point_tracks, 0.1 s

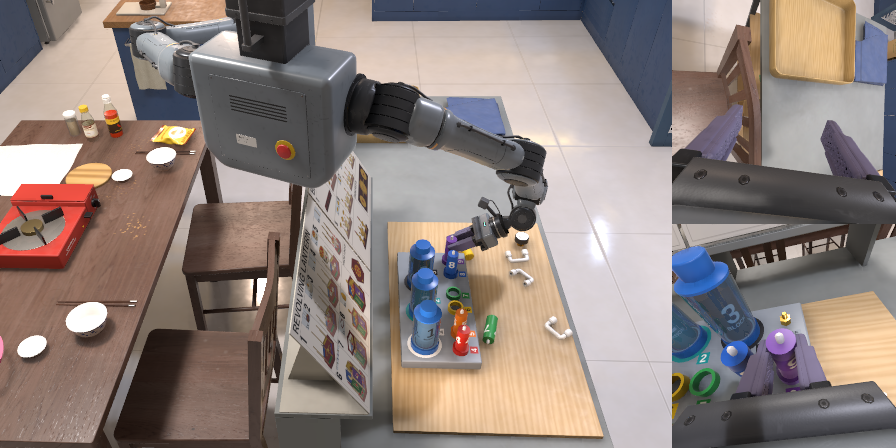R 334 57 1752, -86 36 37, 5 -65 76, 28. L -156 -476 2061, 43 37 82, 90 -16 -41, 94. Base. Camera 1304, -2 -76 -65
0: (491.4, 227.7, 1.709)
1: (452.5, 248.7, 1.734)
2: (450.8, 237.2, 1.771)
10: (270.2, 60.7, 1.962)
11: (303.7, 77.3, 2.037)
12: (274.2, 85.8, 2.084)
base: (0.000, 0.000, 0.000)

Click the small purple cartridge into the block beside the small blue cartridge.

0: (490.9, 228.7, 1.711)
1: (451.5, 246.2, 1.747)
2: (450.9, 241.5, 1.763)
10: (270.1, 60.8, 1.962)
11: (303.6, 77.4, 2.038)
12: (274.1, 85.9, 2.084)
